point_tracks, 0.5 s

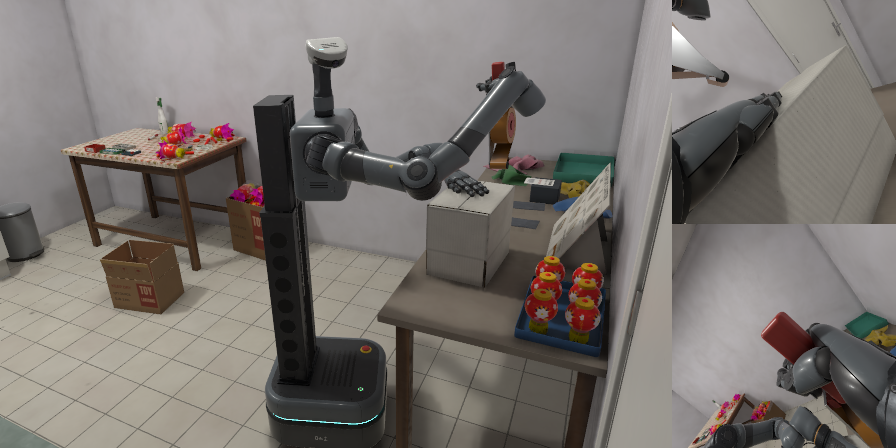R 430 -413 1487, -70 -14 70, 68 -44 59, 0, tips 17 45 119, 24 36 76, 6 33 77, -12 26 76. L 413 -66 1654, 23 97 0, -35 9 93, 27, tips 53 -105 74, 33 -143 96, 6 -153 102, -22 -144 98. Base. Camera 820, -5 -91 -40
0: (517.8, 82.3, 1.403)
1: (477.6, 85.6, 1.481)
2: (481.0, 83.7, 1.493)
3: (0.017, 0.045, 0.119)
4: (0.024, 0.036, 0.076)
5: (0.006, 0.033, 0.077)
6: (-0.012, 0.026, 0.076)
10: (451.3, 168.0, 1.655)
11: (455.5, 204.0, 1.676)
12: (463.7, 202.3, 1.632)
13: (0.053, -0.105, 0.074)
14: (0.033, -0.143, 0.096)
15: (0.006, -0.153, 0.102)
16: (-0.022, -0.144, 0.098)
base: (0.000, 0.000, 0.000)

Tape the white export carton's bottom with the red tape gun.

0: (518.2, 83.1, 1.411)
1: (478.2, 86.0, 1.489)
2: (481.7, 84.1, 1.501)
3: (0.019, 0.060, 0.113)
4: (0.024, 0.034, 0.070)
5: (0.006, 0.032, 0.072)
6: (-0.012, 0.026, 0.072)
10: (452.1, 170.3, 1.656)
11: (456.6, 206.0, 1.674)
12: (462.2, 205.2, 1.645)
14: (0.032, -0.139, 0.101)
15: (0.006, -0.147, 0.108)
16: (-0.021, -0.141, 0.100)
